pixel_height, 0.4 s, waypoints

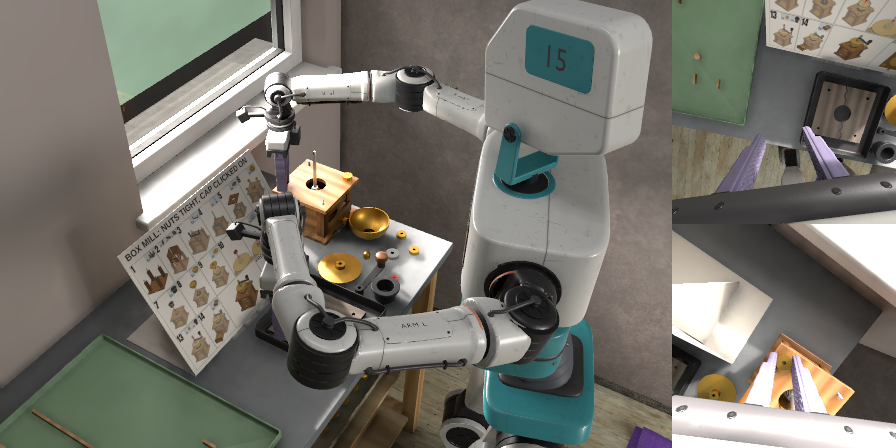R -127 1083 1425, 0 100 0, 10 0 99, 24. L -91 1017 918, 0 100 0, 19 0 98, 61. Base. Camera 1215, 0 65 76, 100 0 0

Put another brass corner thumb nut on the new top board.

R282181130499612500477 L285318197 B500500500
